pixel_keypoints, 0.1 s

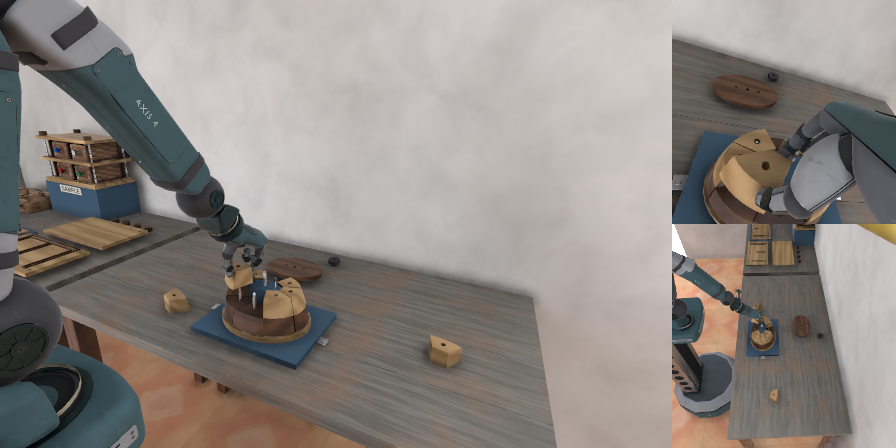R -205 98 766, -27 82 51, 75 -15 64, 23, tips 15 19 125, 16 69 125, 6 45 63. Base. Camera 514, 3 -94 -34

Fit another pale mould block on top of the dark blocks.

R415499503401568509413563496t501518497i502484495m500500500 B500500500
